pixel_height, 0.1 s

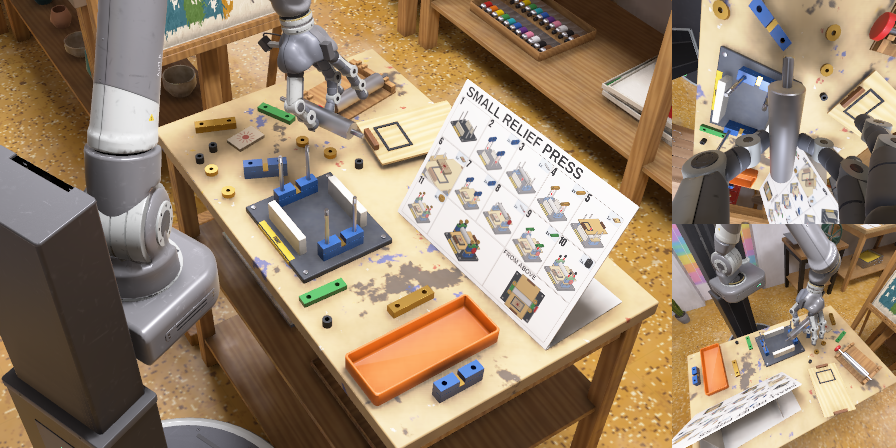R -34 1106 1401, 21 96 -17, 59 1 81, 29, tips 0 -28 176, 30 95 176, 0 25 177, -30 95 176. Base. Camera 1305, 0 71 71, 100 0 0

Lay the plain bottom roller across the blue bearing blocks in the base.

R317129200500527499485t500518493i500500500m500472489r500499500 B500500500
